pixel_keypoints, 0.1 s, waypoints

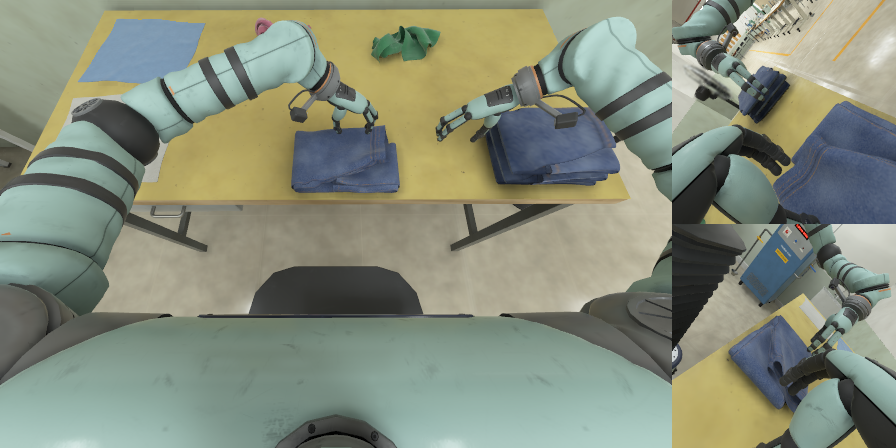R 270 -193 496, -11 32 94, -99 -4 -10, 65, tips 13 0 104, 18 78 106, 3 78 106. L 40 -220 520, 8 27 96, -100 2 8, 52, tips 13 -7 104, 18 -72 105, 3 -71 105. Base. Head 0 63. Camera 1326, 0 -32 -95

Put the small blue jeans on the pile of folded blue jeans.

R623299548607369535575366540t500500500i500500500m500500500 L481300495475365496503362498t500499500i500500500m500500500 B500500500 E500499
